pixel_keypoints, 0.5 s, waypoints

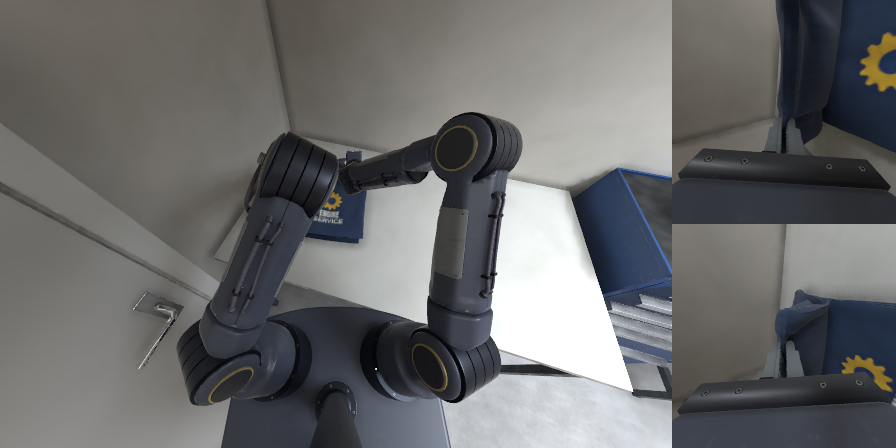R 68 -211 799, 11 -40 91, 2 91 40, 6. L -93 -228 810, 10 -41 91, -15 89 42, 6. Base. Head 0 57. Camera 1588, 0 -54 -84

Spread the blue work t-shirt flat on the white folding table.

R514450519516434520516440514 L465443518472434513473428519 B500500500
